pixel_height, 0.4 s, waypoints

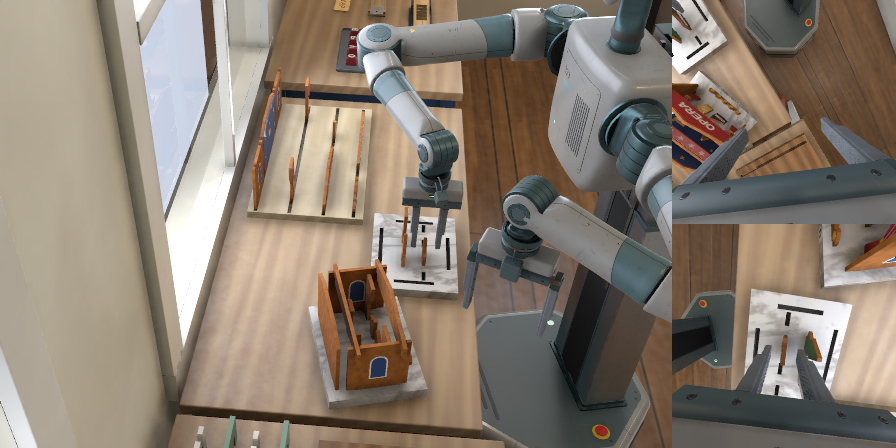R 239 1263 1409, 0 100 -1, -100 0 8, 44. L 332 1086 1021, 0 100 0, 89 0 -46, 128. Base. Camera 1343, 2 65 76, 100 -3 0

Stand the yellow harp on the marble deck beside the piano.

R423215140500500500500 L503313257 B500500500
